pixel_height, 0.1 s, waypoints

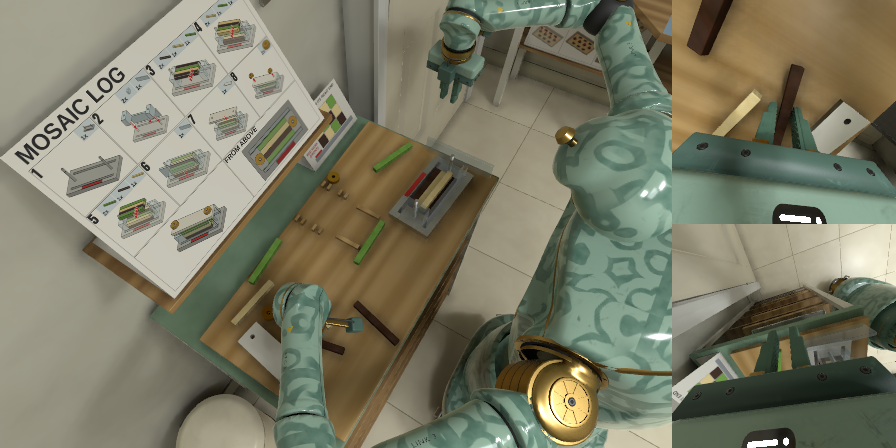R 203 830 798, 1 100 1, 80 0 -61, 16. L -109 936 256, 0 100 1, -33 1 -94, 21. Base. Camera 972, -6 87 49, 100 7 0

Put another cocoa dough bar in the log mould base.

R448093142499501500500 L315340036500500501493 B500500500
